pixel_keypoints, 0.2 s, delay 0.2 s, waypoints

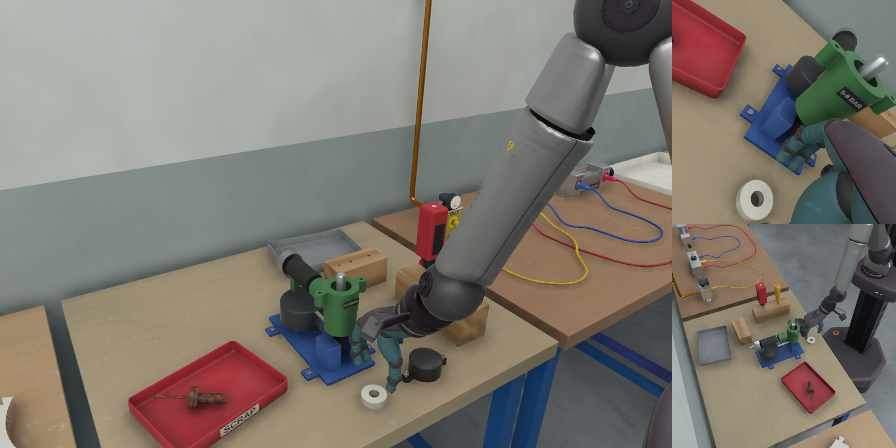R 63 229 798, -3 90 43, -54 -37 75, 58, tips 15 10 124, 23 83 126, 6 83 125, -10 40 66, -21 39 59. Camera 1455, 2 -91 -42

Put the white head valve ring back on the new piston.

R542641513550753518524713509t501505500i500498500m500498500r500500499l499500500
